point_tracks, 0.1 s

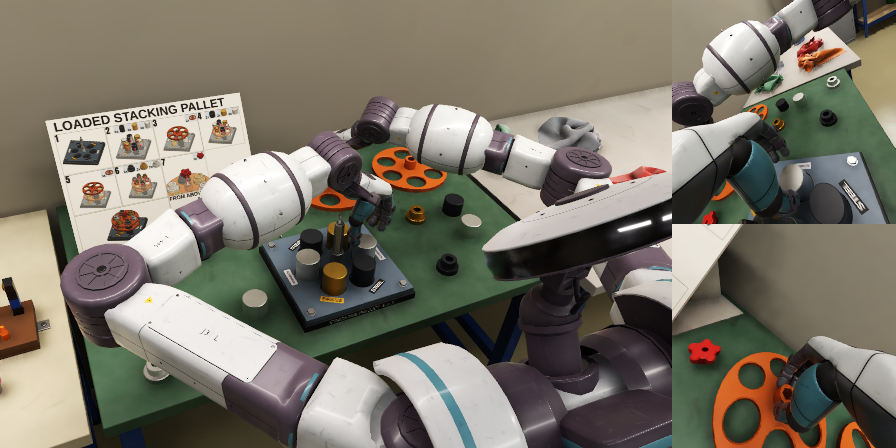R -8 -122 1559, -8 77 63, -60 -54 58, 22, tips 22 38 152, 33 80 153, 8 82 154. L 67 13 1282, -7 77 63, -62 46 -63, 57, tips 21 -20 153, 34 -97 154, 9 -97 154. Base. Camera 921, 8 -77 -63
0: (335.8, 136.6, 1.483)
1: (336.8, 180.3, 1.546)
2: (327.1, 172.2, 1.571)
3: (0.022, 0.038, 0.152)
4: (0.033, 0.080, 0.153)
5: (0.008, 0.082, 0.154)
10: (372.4, 183.4, 1.206)
11: (355.3, 237.3, 1.257)
12: (376.4, 220.8, 1.306)
13: (0.021, -0.020, 0.153)
14: (0.034, -0.097, 0.154)
15: (0.009, -0.097, 0.154)
base: (0.000, 0.000, 0.000)

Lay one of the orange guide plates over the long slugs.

0: (335.9, 135.9, 1.482)
1: (335.2, 178.2, 1.550)
2: (328.8, 173.0, 1.566)
3: (0.023, 0.057, 0.146)
4: (0.032, 0.071, 0.151)
5: (0.009, 0.071, 0.150)
10: (375.5, 161.8, 1.173)
11: (358.1, 217.8, 1.225)
12: (379.0, 202.1, 1.273)
14: (0.034, -0.096, 0.154)
15: (0.009, -0.095, 0.154)
